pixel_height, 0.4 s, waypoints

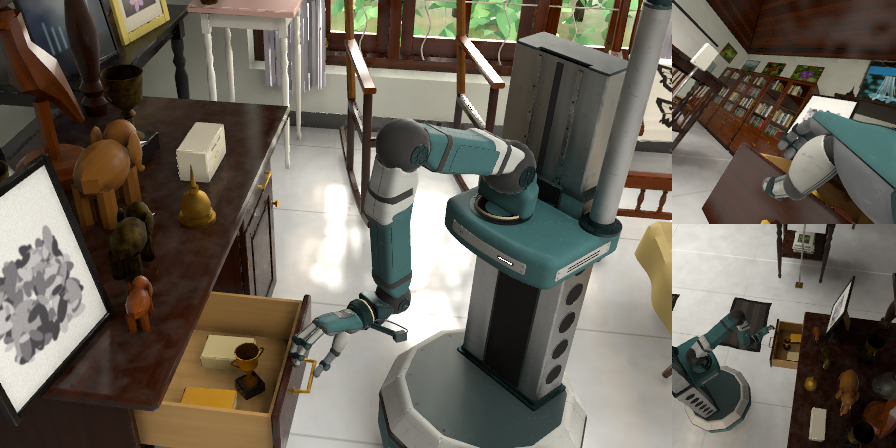R -44 1008 988, -53 65 -55, -63 -73 -25, 43, tips 15 17 125, 21 78 126, 4 72 125. Camera 1157, 1 56 83, 100 -1 0

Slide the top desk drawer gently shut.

R314406067507491527484t500507500i500489500m500492500
